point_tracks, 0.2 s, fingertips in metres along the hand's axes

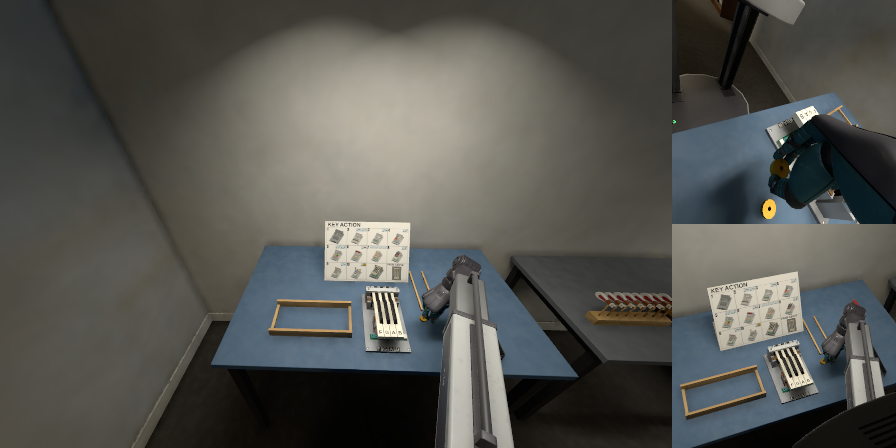R 367 351 844, 6 81 58, -91 29 -31, 18, tips 15 28 122, 24 60 122, 6 63 123, -8 29 64, -17 31 57. Base. Camera 872, 0 -83 -56
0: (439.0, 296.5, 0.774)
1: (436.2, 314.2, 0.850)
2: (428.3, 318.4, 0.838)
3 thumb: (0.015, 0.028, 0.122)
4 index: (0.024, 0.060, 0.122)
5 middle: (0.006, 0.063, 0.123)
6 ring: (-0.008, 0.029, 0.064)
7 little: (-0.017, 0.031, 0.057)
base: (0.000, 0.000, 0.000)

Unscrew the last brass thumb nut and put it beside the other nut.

0: (435.4, 305.6, 0.802)
1: (431.8, 322.9, 0.875)
2: (427.2, 325.4, 0.868)
3 thumb: (0.018, 0.051, 0.114)
4 index: (0.022, 0.050, 0.119)
5 middle: (0.006, 0.051, 0.118)
6 ring: (-0.008, 0.029, 0.062)
